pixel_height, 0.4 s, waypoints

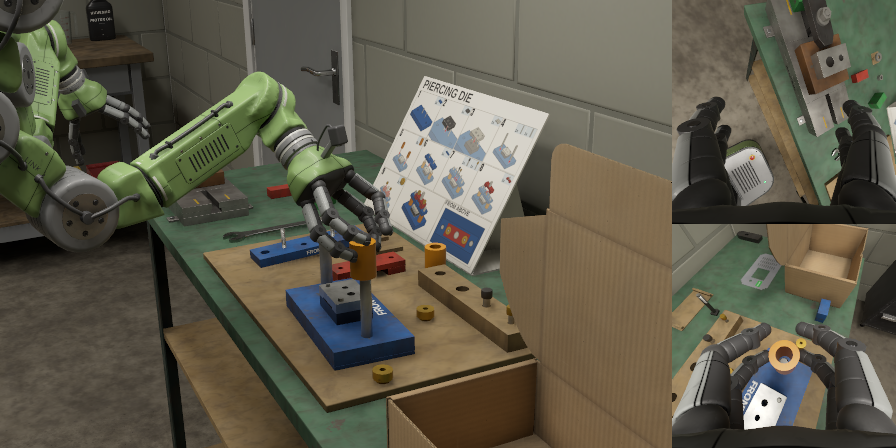R 25 430 1131, 56 63 -53, -69 0 -73, 26, tips 18 -21 146, 18 21 146, -18 23 147, -18 -23 147. L -480 450 1803, 32 87 37, 94 -34 -1, 126, tips 18 74 147, 18 -74 147, -18 -74 147, -18 74 147. Base. Camera 616, -1 34 94, 100 4 0

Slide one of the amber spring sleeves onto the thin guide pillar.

R368242180500500500499t500500500i500500500m500482494r500518494 L111141166 B501500500
